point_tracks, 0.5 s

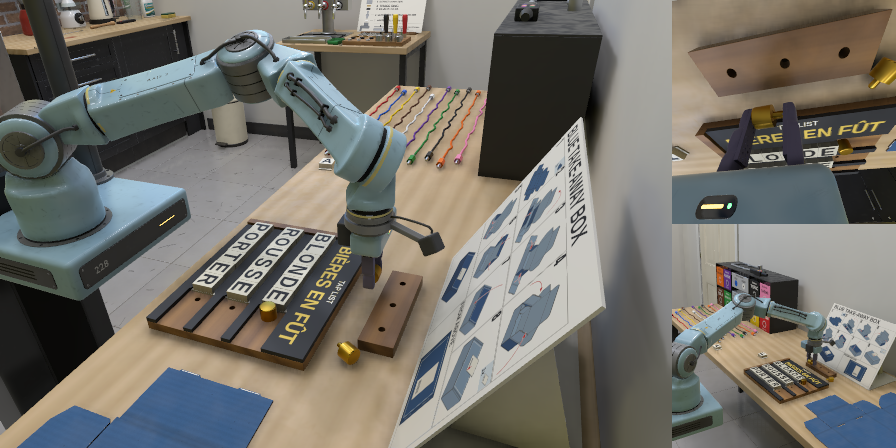R 50 80 709, 4 88 48, -33 46 -82, 31. Base. Camera 473, -4 -87 -49
0: (368.6, 204.2, 0.652)
1: (373.4, 267.9, 0.730)
2: (364.1, 287.2, 0.688)
base: (0.000, 0.000, 0.000)

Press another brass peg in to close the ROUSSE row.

0: (379.7, 187.4, 0.729)
1: (381.3, 251.4, 0.794)
2: (375.9, 257.4, 0.779)
